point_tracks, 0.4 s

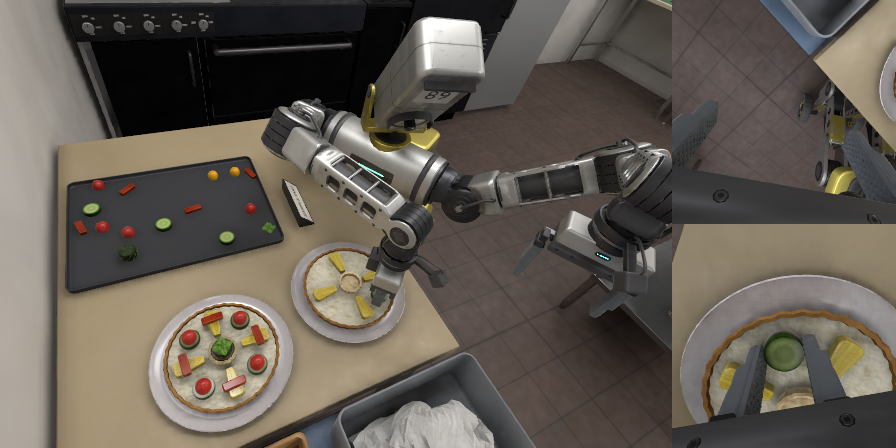R 91 141 756, -14 66 74, -35 66 -66, 33. L 345 98 572, -14 66 74, -83 -48 27, 110. Base. Camera 675, 14 -66 -74
0: (394.4, 257.0, 0.668)
1: (382.7, 281.7, 0.774)
2: (375.7, 301.9, 0.739)
10: (610.4, 237.6, 0.484)
11: (516.5, 264.7, 0.590)
12: (599.9, 309.1, 0.555)
base: (0.000, 0.000, 0.000)

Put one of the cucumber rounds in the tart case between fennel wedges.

0: (394.3, 257.2, 0.669)
1: (383.6, 279.2, 0.780)
2: (374.6, 305.1, 0.736)
10: (610.4, 237.5, 0.484)
11: (516.5, 264.6, 0.590)
12: (600.0, 309.0, 0.555)
